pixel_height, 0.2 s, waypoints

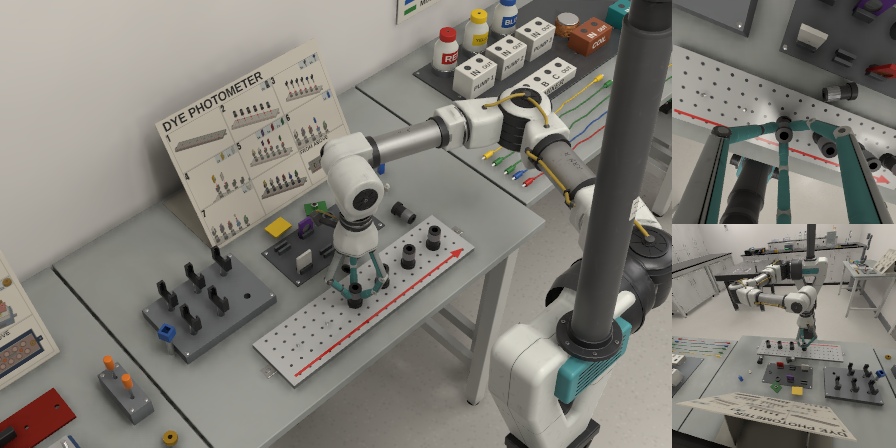R 32 1349 1030, 1 100 0, 84 0 54, 19, tips 0 -15 199, 14 7 199, -15 8 199. Base. Camera 1406, 0 75 67, 100 0 0

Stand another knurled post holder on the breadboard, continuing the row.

R354290056500572500485t500514496i484489493m514488494
